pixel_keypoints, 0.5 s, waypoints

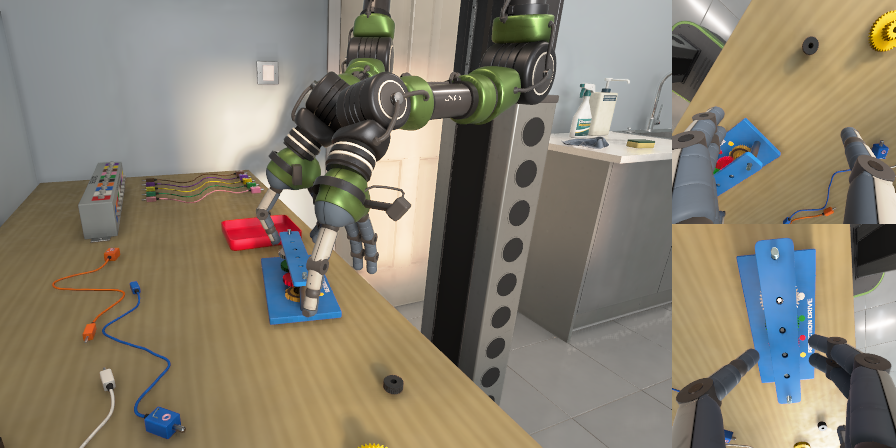R -71 19 749, 0 94 34, 97 -7 21, 54, tips 0 -36 145, 12 35 146, -12 35 146. L 6 77 571, -3 94 33, -51 27 -82, 126, tips 0 74 146, 12 -72 147, -12 -73 147. Base. Camera 374, 2 -94 -33

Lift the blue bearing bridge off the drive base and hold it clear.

R457432509436533508481527509t500500500i500501500m500500500 L507455500479612516525559487t500488499i500514499m500513499 B500500500
